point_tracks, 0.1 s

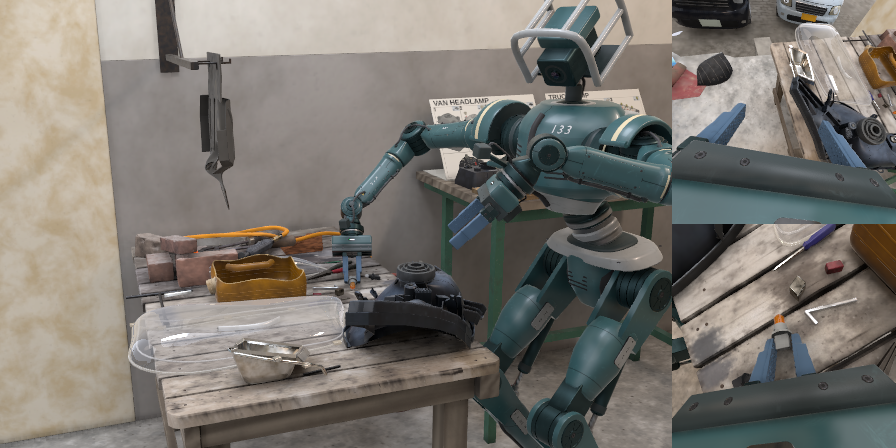R 45 151 2050, 0 92 -38, -100 2 3, 22. L 217 16 1330, -70 67 26, 12 -24 96, 102. Base. Camera 694, -2 -97 -26
0: (350.8, 237.2, 2.096)
1: (359.0, 277.5, 2.049)
2: (343.7, 277.7, 2.050)
10: (506.7, 186.4, 1.299)
11: (454.9, 223.6, 1.389)
12: (457.2, 240.9, 1.272)
base: (0.000, 0.000, 0.000)

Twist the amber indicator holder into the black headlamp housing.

0: (350.8, 237.2, 2.096)
1: (355.0, 277.5, 2.049)
2: (347.7, 277.6, 2.050)
